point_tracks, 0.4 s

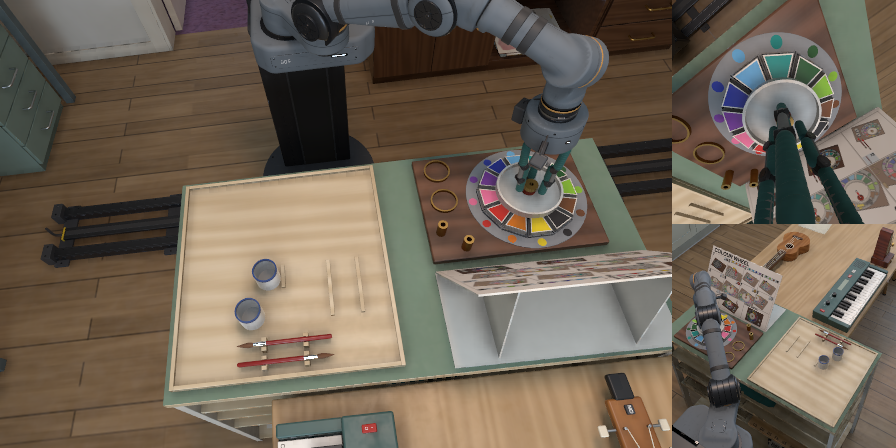R 407 -87 953, 13 55 82, 96 -28 3, 35. Base. Camera 880, -7 -50 -87
0: (545.4, 140.8, 0.854)
1: (518.6, 184.8, 0.953)
2: (543.7, 177.6, 0.954)
base: (0.000, 0.000, 0.000)

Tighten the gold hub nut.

0: (545.2, 140.9, 0.854)
1: (526.1, 181.5, 0.954)
2: (536.2, 180.8, 0.952)
